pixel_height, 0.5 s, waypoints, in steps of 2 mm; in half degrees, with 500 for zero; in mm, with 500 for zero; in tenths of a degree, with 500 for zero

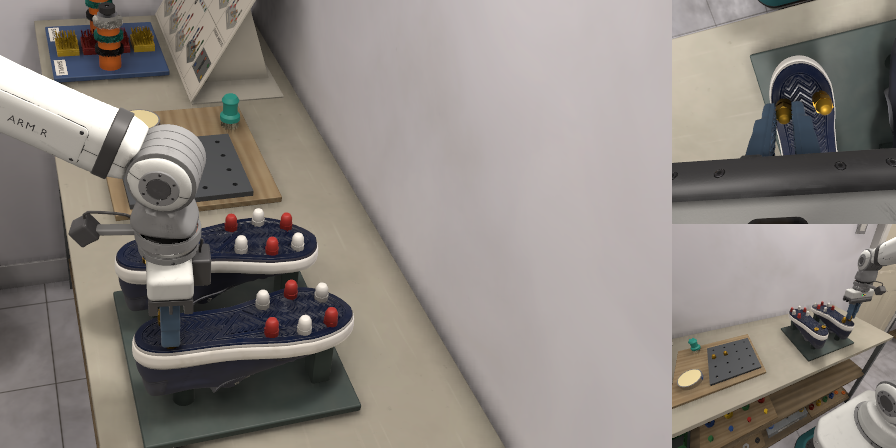R -122 724 737, 0 100 0, -19 0 98, 15. Base. Camera 1663, 6 60 80, 100 -10 0

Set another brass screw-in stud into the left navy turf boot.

R170328469500500500515
